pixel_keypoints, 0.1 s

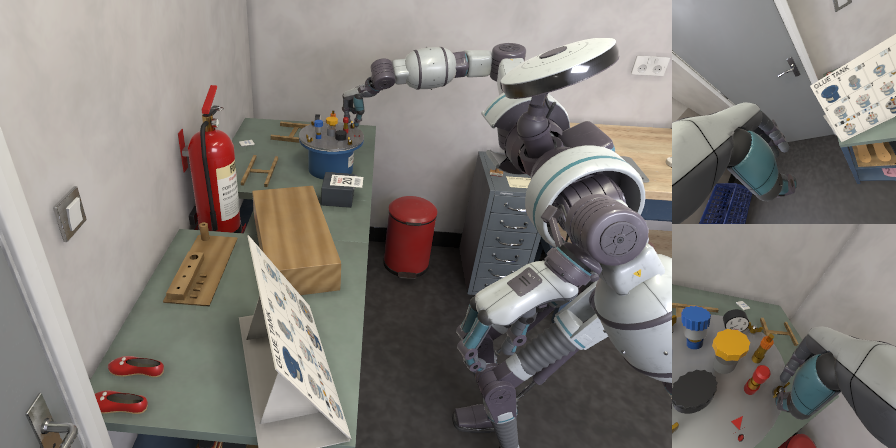R 64 -405 2078, -6 81 58, -63 -49 61, 7, tips 18 38 153, 24 78 155, 9 54 90. L 246 197 834, -3 83 56, 94 -16 29, 40, tips 21 -27 153, 30 -88 155, 6 -88 154. Base. Camera 1006, 3 -83 -56

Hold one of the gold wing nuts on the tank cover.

R518294495518341493512336496t507498501i500501500m500500503 L669600500671679501635692499t500500500i500500500 B500500500
